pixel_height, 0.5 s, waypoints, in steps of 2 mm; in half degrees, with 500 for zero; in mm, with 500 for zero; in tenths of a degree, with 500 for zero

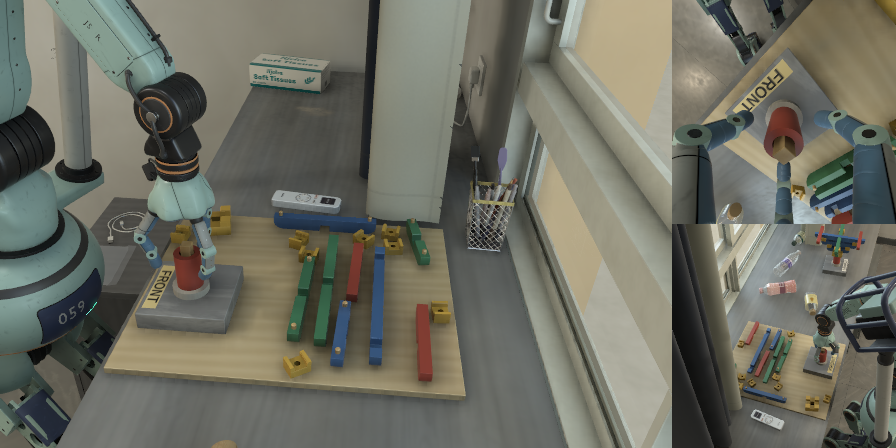R -215 562 767, -1 100 0, 97 1 23, 77, tips 0 -47 146, 40 23 146, -40 23 146. Base. Camera 1466, 2 54 84, 100 -3 0

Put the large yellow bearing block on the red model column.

R191225467500502500501t500500500i500500500m500500500
